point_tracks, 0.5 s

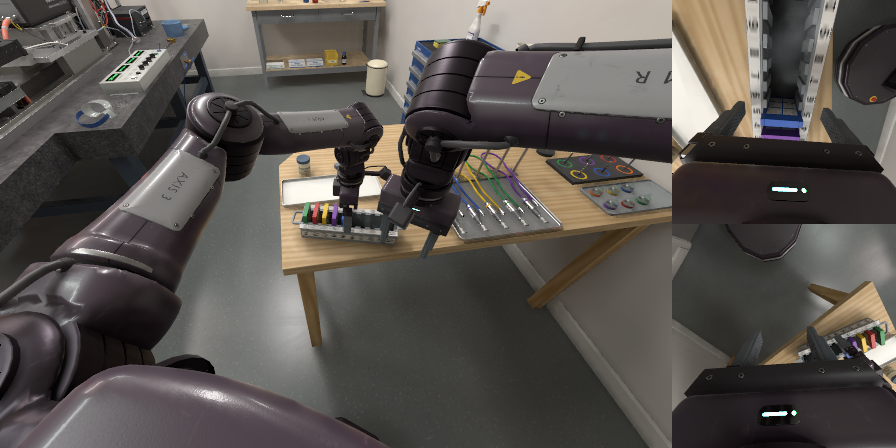R 124 33 479, -2 67 74, -88 -36 30, 64. L 38 -30 768, 0 67 74, -12 74 -67, 110. Camera 641, 0 -67 -74
0: (420.8, 191.2, 0.389)
1: (426.5, 250.8, 0.466)
2: (381.6, 232.8, 0.492)
10: (349.7, 179.8, 0.679)
11: (346.1, 229.6, 0.725)
12: (349.9, 197.5, 0.811)

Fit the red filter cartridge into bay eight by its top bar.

0: (430.3, 187.5, 0.435)
1: (424.3, 244.8, 0.512)
2: (389.3, 219.4, 0.542)
10: (345.2, 163.6, 0.644)
11: (346.1, 211.5, 0.703)
12: (342.5, 189.2, 0.763)
